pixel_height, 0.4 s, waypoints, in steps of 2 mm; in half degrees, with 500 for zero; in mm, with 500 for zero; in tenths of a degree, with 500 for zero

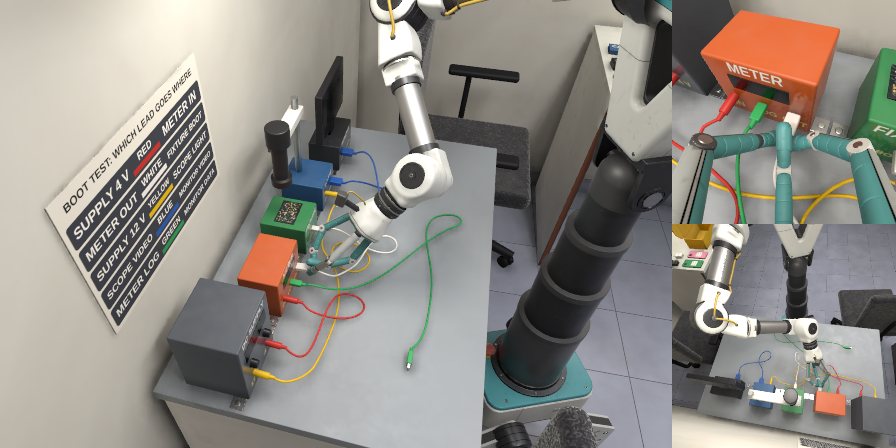R -48 797 649, -68 71 -15, 22 40 89, 8, tips 0 -6 197, -2 4 193, 18 -10 179. Base. Camera 1635, 0 71 70, 100 0 0

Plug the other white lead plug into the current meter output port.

R307267421500502502499t500503499i499491498m499500501 B500500500
